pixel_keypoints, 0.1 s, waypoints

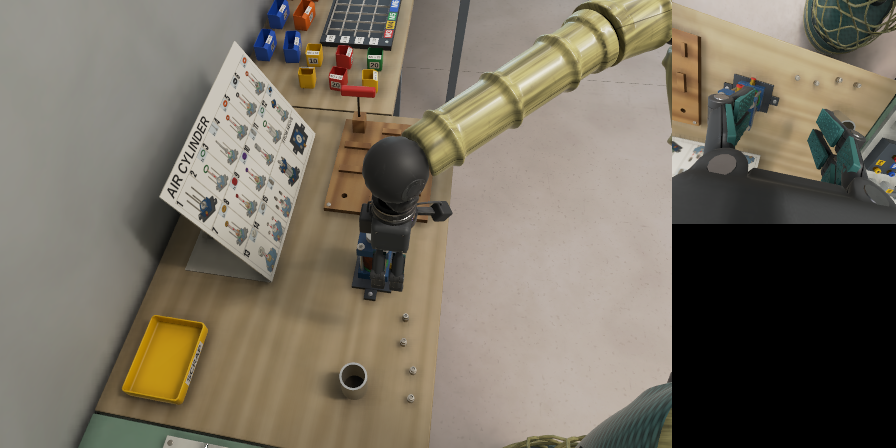R 92 59 852, 6 56 82, -19 82 -54, 80. Base. Camera 921, -7 -56 -83

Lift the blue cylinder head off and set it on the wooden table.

R528434556533464548524533552 B500500500
